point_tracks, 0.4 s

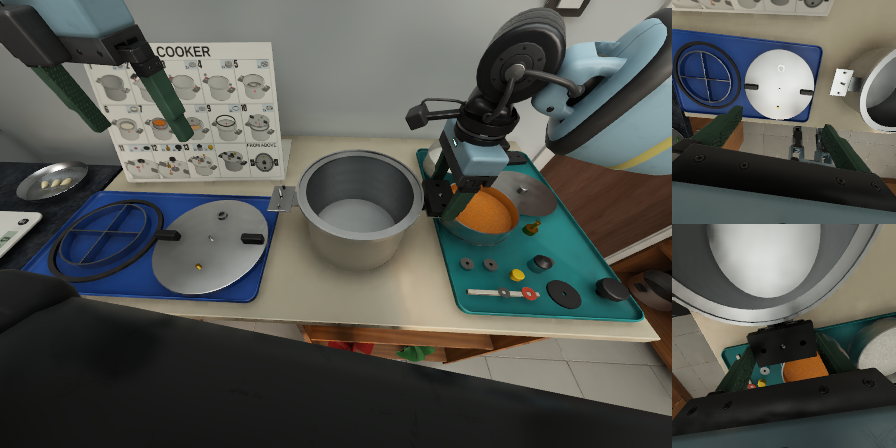R 193 -53 405, 0 59 81, 4 -81 59, 79. L -247 -124 281, 0 60 80, 98 14 -11, 110. Base. Camera 422, 0 -60 -80
0: (476.1, 133.0, 0.308)
1: (449.6, 215.5, 0.376)
2: (436.2, 174.8, 0.435)
10: (34.3, -15.3, 0.185)
11: (184.6, 128.6, 0.275)
12: (91.8, 118.7, 0.288)
base: (0.000, 0.000, 0.000)

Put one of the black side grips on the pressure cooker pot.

0: (474.1, 136.4, 0.313)
1: (447.5, 215.0, 0.384)
2: (435.7, 178.7, 0.436)
10: (34.4, -15.0, 0.185)
11: (184.6, 128.8, 0.275)
12: (91.8, 118.9, 0.288)
